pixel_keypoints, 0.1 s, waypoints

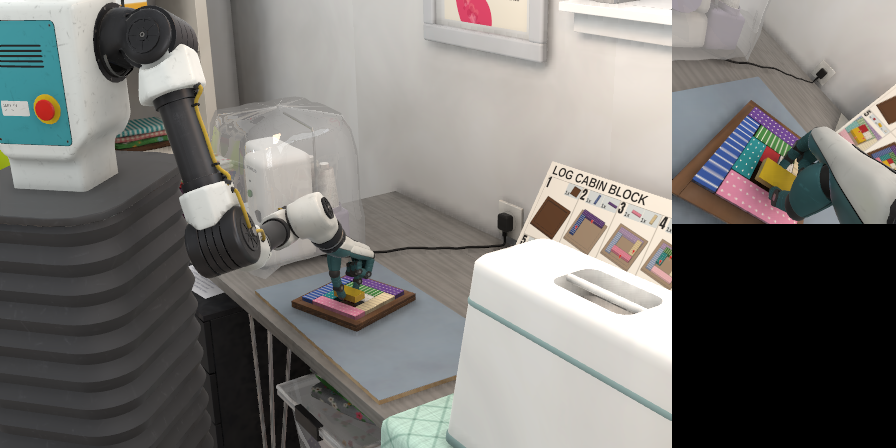R 26 132 1875, 5 93 35, 69 -29 66, 14, tips 15 27 124, 16 67 125, 6 45 63, -10 43 55, -22 42 51. Base. Camera 841, -5 -94 -35

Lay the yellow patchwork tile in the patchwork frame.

R513517497508600503515595498t501510497i501490497m500499501r500499500l501500501 B500500500
